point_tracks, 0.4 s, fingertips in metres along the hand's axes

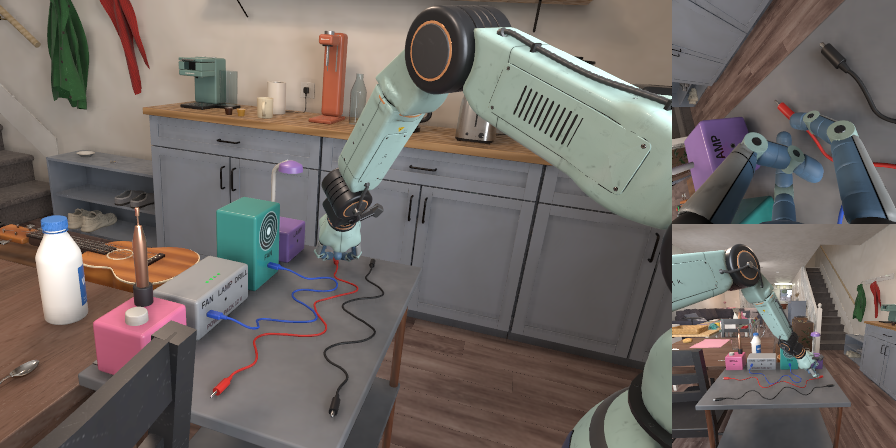R 1 62 1111, -7 47 88, 0 88 -47, 24, tips 0 28 102, 14 8 146, -14 8 147. Base. Camera 471, 6 -94 -34
0: (339.8, 225.4, 1.006)
1: (335.4, 241.6, 1.122)
2: (335.4, 259.3, 1.101)
3 thumb: (0.000, 0.028, 0.102)
4 index: (0.014, 0.008, 0.146)
5 middle: (-0.014, 0.008, 0.147)
base: (0.000, 0.000, 0.000)

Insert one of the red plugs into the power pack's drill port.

0: (340.0, 226.6, 1.008)
1: (335.5, 242.4, 1.124)
2: (335.4, 260.1, 1.103)
